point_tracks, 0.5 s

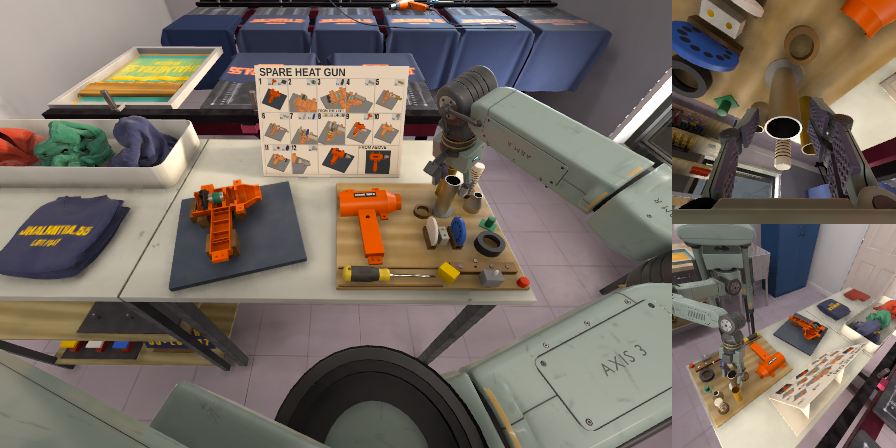R 282 -100 641, 28 45 85, -59 -61 52, 58. Base. Head 20 50. Camera 536, 0 -64 -77
0: (456.1, 148.0, 0.539)
1: (464.2, 190.8, 0.621)
2: (437.9, 173.7, 0.661)
base: (0.000, 0.000, 0.000)
head: (0.348, 0.873)

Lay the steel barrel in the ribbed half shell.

0: (456.1, 147.8, 0.539)
1: (459.5, 187.6, 0.628)
2: (442.0, 176.2, 0.654)
